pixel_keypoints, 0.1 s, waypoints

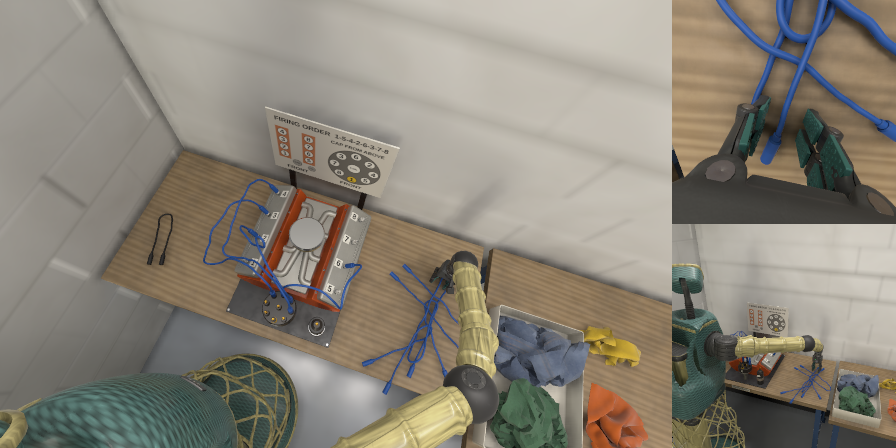R 422 226 1334, -6 40 91, -85 -50 17, 46. Base. Camera 1303, 6 -40 -91

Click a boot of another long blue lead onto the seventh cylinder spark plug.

R615567503611586502597573503 B500500500
